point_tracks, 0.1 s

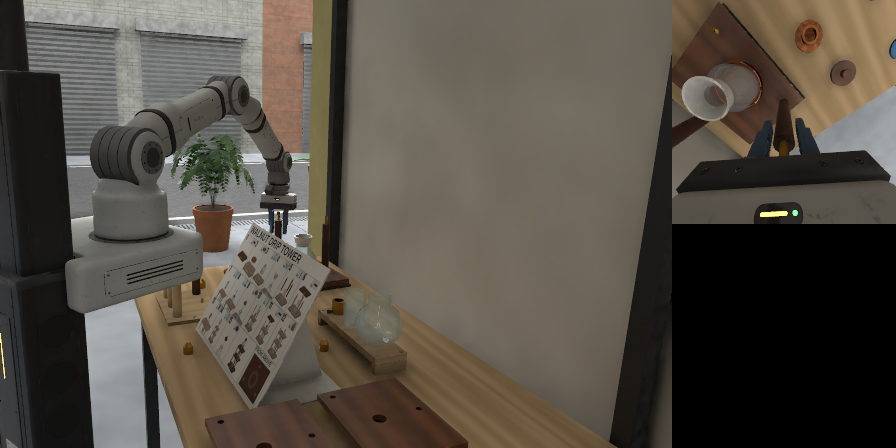R -190 20 1808, -3 98 22, -99 -6 13, 32. Base. Camera 1293, 3 -97 -22
0: (277.7, 192.8, 1.782)
1: (285.0, 229.5, 1.805)
2: (269.5, 228.4, 1.812)
base: (0.000, 0.000, 0.000)

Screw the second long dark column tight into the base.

0: (277.4, 193.0, 1.782)
1: (285.8, 229.6, 1.805)
2: (268.3, 228.6, 1.811)
